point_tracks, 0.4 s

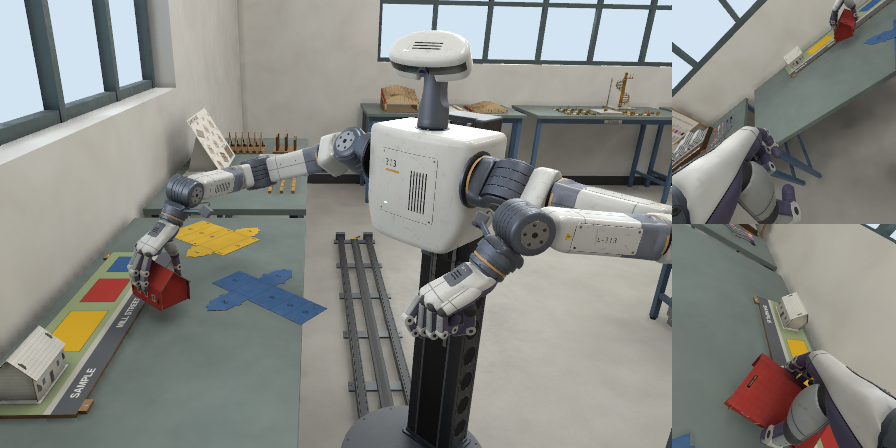R -427 133 1246, -1 94 35, -61 27 -75, 80, tips 16 -1 125, 21 95 126, 4 94 125, -13 94 121, -28 92 108. L 165 184 818, -2 94 35, 99 -3 15, 25, tips 17 -20 106, 17 -75 107, 6 -44 74, -10 -40 66, -21 -39 60. Base. Camera 673, 2 -93 -36
0: (154.2, 231.7, 1.204)
1: (176.9, 270.5, 1.283)
2: (141.4, 284.9, 1.209)
3: (0.016, -0.001, 0.125)
4: (0.021, 0.095, 0.126)
5: (0.004, 0.094, 0.125)
6: (-0.013, 0.094, 0.121)
7: (-0.028, 0.092, 0.108)
10: (445.4, 270.4, 0.775)
11: (451.3, 337.2, 0.821)
12: (424.6, 339.1, 0.814)
13: (0.017, -0.020, 0.106)
14: (0.017, -0.075, 0.107)
15: (0.006, -0.044, 0.074)
16: (-0.010, -0.040, 0.066)
17: (-0.021, -0.039, 0.060)
base: (0.000, 0.000, 0.000)

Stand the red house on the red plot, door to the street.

0: (139.7, 225.5, 1.236)
1: (162.6, 266.1, 1.302)
2: (127.8, 274.3, 1.256)
3: (0.014, 0.010, 0.126)
4: (0.021, 0.091, 0.127)
5: (0.004, 0.091, 0.125)
6: (-0.013, 0.091, 0.121)
7: (-0.028, 0.093, 0.109)
10: (445.3, 270.6, 0.775)
11: (451.2, 337.4, 0.821)
12: (424.4, 339.3, 0.814)
13: (0.016, -0.019, 0.106)
17: (-0.022, -0.039, 0.059)
